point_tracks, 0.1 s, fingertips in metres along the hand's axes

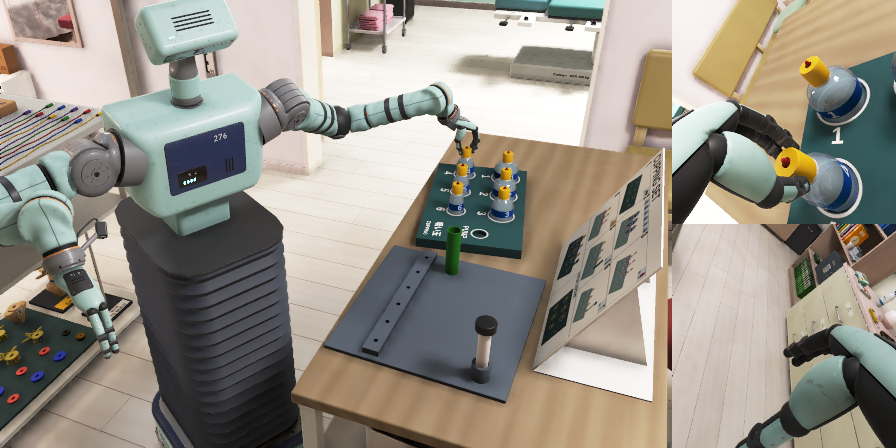R -380 176 1047, 3 84 53, 59 41 -69, 81, tips 13 -10 103, 18 89 104, 3 90 105. L 372 -211 1849, 7 84 54, -89 30 -34, 20, tips 12 -23 104, 21 -56 105, 5 -56 105. Base. Camera 925, -3 -85 -53
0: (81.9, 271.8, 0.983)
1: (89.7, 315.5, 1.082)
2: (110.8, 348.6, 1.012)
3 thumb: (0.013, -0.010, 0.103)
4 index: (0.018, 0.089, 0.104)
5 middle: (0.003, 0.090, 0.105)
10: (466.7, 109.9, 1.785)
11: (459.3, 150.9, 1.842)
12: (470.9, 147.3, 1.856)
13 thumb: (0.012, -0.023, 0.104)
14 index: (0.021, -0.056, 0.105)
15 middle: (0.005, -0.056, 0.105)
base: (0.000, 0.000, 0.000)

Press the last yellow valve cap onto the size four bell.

0: (82.1, 271.9, 0.983)
1: (89.9, 315.5, 1.082)
2: (111.0, 348.6, 1.012)
10: (466.8, 110.0, 1.785)
11: (461.6, 150.3, 1.845)
12: (468.8, 148.0, 1.854)
13 thumb: (0.013, -0.038, 0.100)
14 index: (0.019, -0.049, 0.103)
15 middle: (0.005, -0.050, 0.103)
